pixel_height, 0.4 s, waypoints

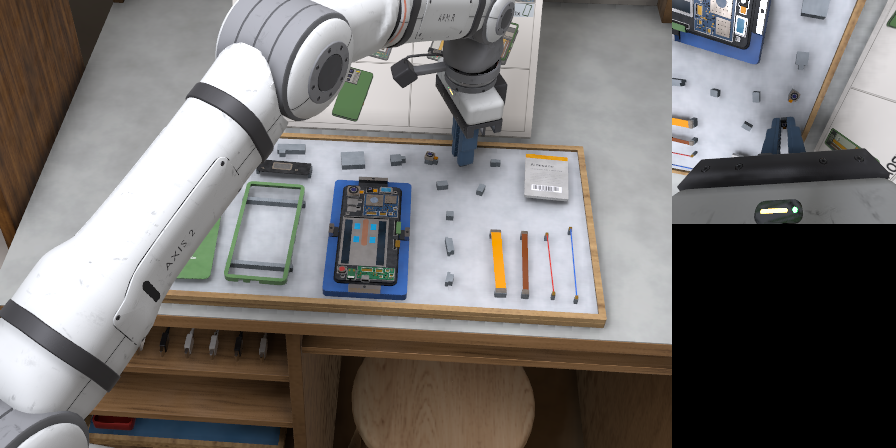R 158 875 973, 0 100 0, -28 0 96, 9. Base. Camera 912, -1 72 69, 100 1 0

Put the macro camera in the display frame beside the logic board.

R455145055500503500491 B500500500
